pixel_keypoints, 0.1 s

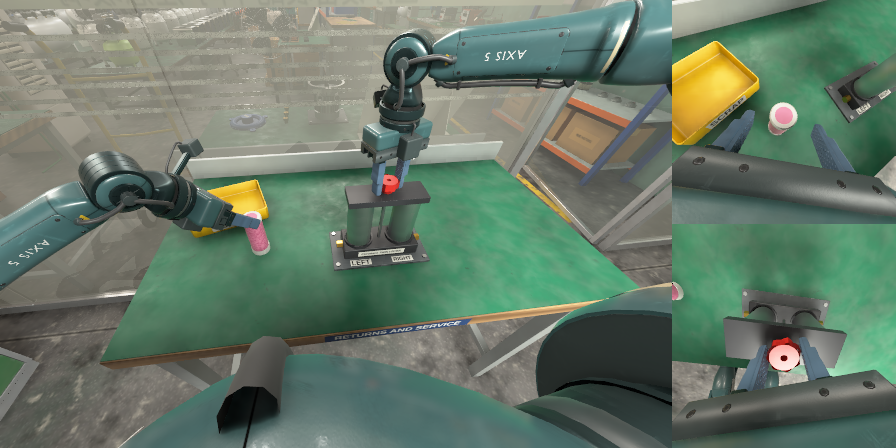R 102 -78 476, 0 71 70, 89 -33 33, 42. L -201 -19 498, 37 16 91, 83 39 -40, 80. Base. Head -14 45. Camera 471, 0 -71 -70

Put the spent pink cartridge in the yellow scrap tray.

R561349500541444505560435495
